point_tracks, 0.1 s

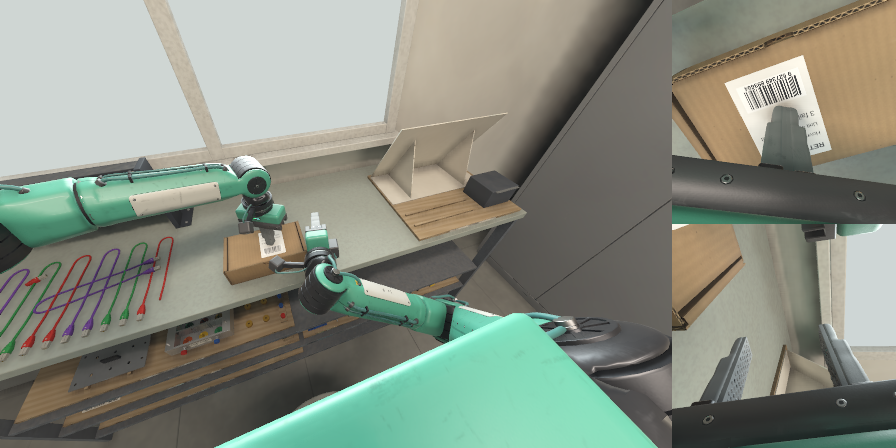R -51 10 593, -12 -53 84, -7 -84 -54, 60. L -185 46 629, 0 71 71, -98 -14 14, 0. Base. Head -20 45. Camera 1355, 0 -71 -71
0: (318.4, 256.6, 0.492)
1: (317.3, 238.8, 0.614)
2: (313.9, 213.8, 0.571)
10: (258.8, 206.9, 0.544)
11: (265.8, 238.7, 0.631)
12: (272.5, 239.8, 0.628)
base: (0.000, 0.000, 0.000)
head: (-0.349, 0.785)

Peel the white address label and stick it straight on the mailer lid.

0: (324.7, 249.7, 0.499)
1: (323.5, 233.5, 0.622)
2: (320.5, 208.4, 0.579)
10: (258.0, 205.2, 0.534)
11: (265.0, 237.9, 0.620)
12: (272.4, 239.0, 0.617)
